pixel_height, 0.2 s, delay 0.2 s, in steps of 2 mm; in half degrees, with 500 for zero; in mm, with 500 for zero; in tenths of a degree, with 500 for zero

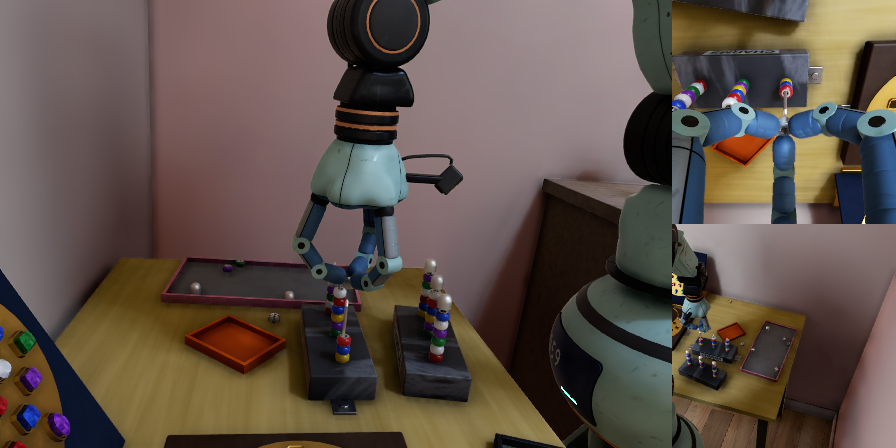R 33 206 474, 0 100 1, -41 1 -91, 9, tips 0 -13 132, 11 6 133, -11 6 133. Base. Camera 1150, 3 29 96, 100 -9 0

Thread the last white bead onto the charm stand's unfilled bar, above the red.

R349284471499500500496t500501500i499498499m502499499 B500500500
